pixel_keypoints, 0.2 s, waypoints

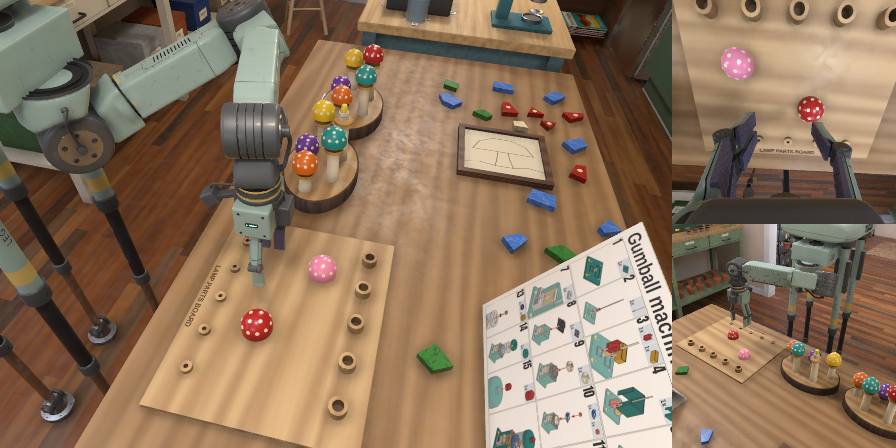R -115 57 721, -5 70 71, -16 70 -69, 70. Base. Camera 689, 5 -70 -71

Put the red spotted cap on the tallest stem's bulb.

R412521484427565486409632484 B500500500
